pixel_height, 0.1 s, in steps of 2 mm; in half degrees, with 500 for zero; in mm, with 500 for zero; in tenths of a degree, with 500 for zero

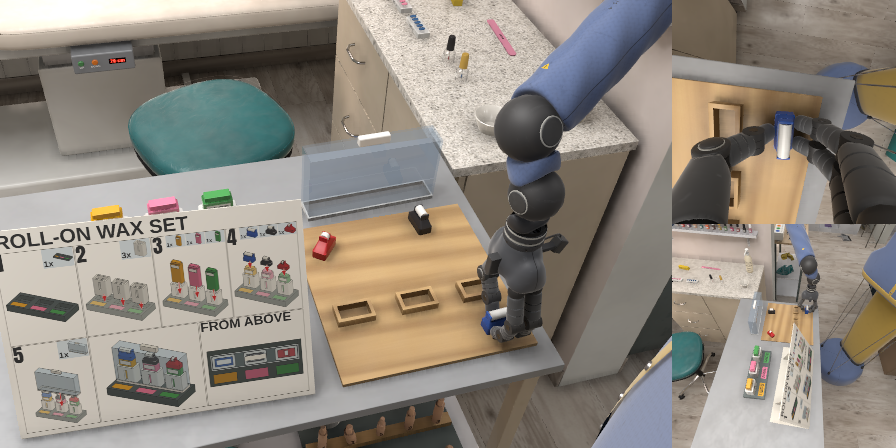R 314 939 757, 1 100 -3, 34 -3 -94, 21, tips 0 -22 176, 15 21 178, -15 21 178. Base. Camera 1831, 4 70 71, 100 -5 0

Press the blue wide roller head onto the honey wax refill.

R499312450500500500483t500539478i500468486m500468485 B500500500
